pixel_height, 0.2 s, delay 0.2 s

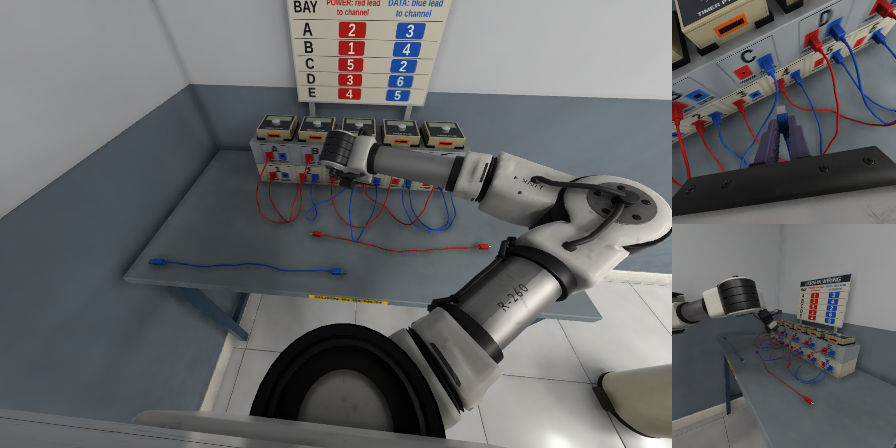R 58 408 513, 23 77 60, 94 -1 -35, 14. Base. Head 5 50. Camera 544, 0 76 64, 100 0 0

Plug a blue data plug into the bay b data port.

R327168129501477501486 B500500500
